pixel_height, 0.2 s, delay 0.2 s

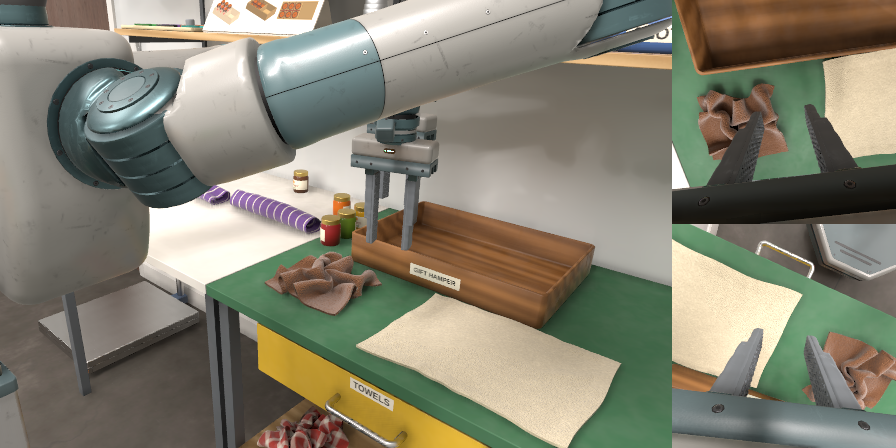R 96 327 791, 0 100 0, -90 0 43, 50. L 130 316 991, 0 100 0, 77 0 -63, 50. Base. Camera 529, 1 36 93, 100 -3 0

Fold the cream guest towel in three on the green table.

R381241197500527501500 L399198208500500500500 B500500500
